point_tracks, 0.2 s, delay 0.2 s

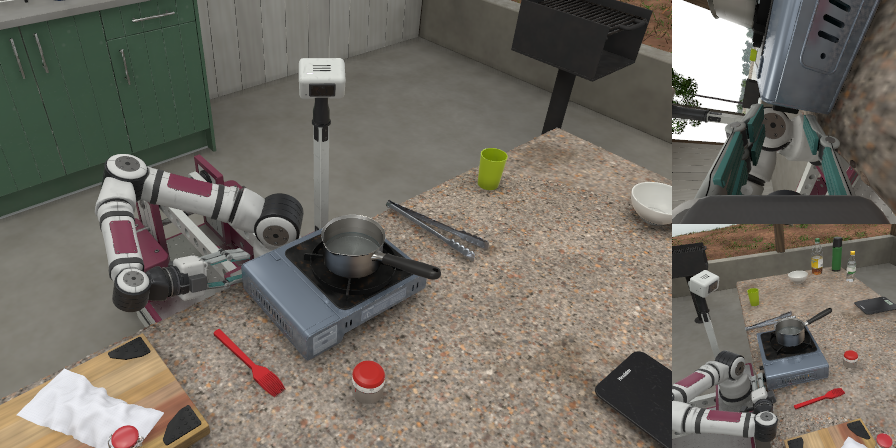R -224 98 1341, 80 -15 59, -4 95 31, 46. Camera 1719, 2 -78 -62
0: (188.4, 276.6, 1.270)
1: (237.5, 252.3, 1.330)
2: (237.8, 279.0, 1.351)

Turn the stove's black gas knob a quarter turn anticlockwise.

0: (198.3, 275.2, 1.284)
1: (246.6, 251.3, 1.344)
2: (246.7, 277.8, 1.364)
